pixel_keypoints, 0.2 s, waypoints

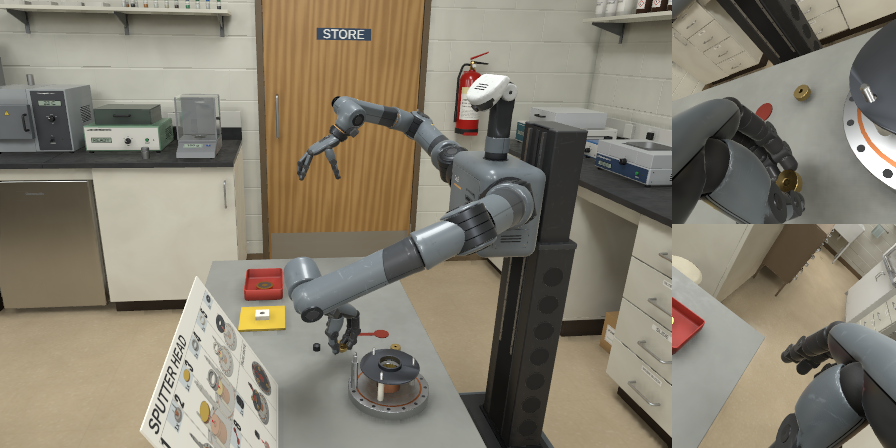R -54 -158 1657, -2 94 33, -99 1 -10, 96, tips 17 -13 122, 29 106 123, 6 107 125, -18 107 121. L 13 275 1154, -3 94 33, -71 21 -67, 16, tips 17 -30 124, 25 -64 124, 6 -62 124, -13 -41 57. Base. Camera 681, 2 -95 -33

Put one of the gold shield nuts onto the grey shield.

R483372500 L507599491503673496508667489t501489497i500506498m500505498r500499499 B500500500
